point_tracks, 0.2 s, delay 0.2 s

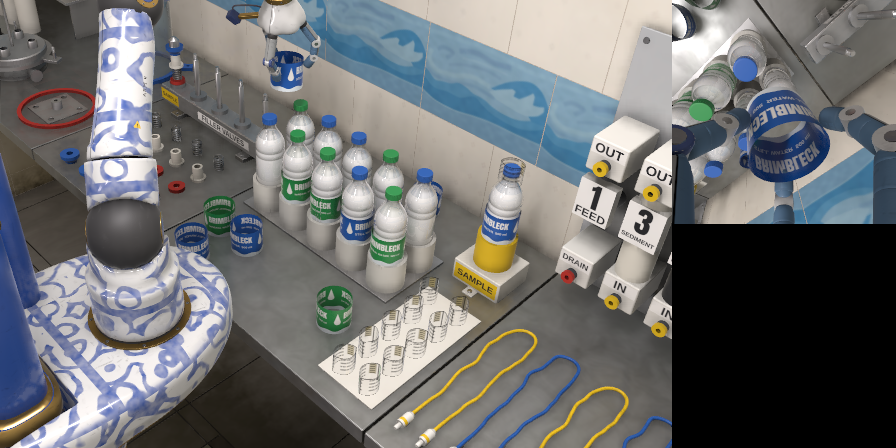R -99 -321 1525, 4 66 75, 43 -69 59, 66, tips 0 -40 147, 36 20 146, -36 21 146. Base. Camera 1027, 4 -78 -62
0: (279.6, 9.7, 1.435)
1: (275.0, 74.5, 1.500)
2: (295.3, 50.1, 1.550)
3: (0.000, -0.040, 0.147)
4: (0.036, 0.020, 0.146)
5: (-0.036, 0.021, 0.146)
base: (0.000, 0.000, 0.000)

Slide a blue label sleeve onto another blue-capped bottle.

0: (261.5, 38.8, 1.435)
1: (258.9, 100.7, 1.501)
2: (276.1, 80.2, 1.544)
3: (0.000, -0.039, 0.147)
4: (0.034, 0.019, 0.146)
5: (-0.034, 0.020, 0.146)
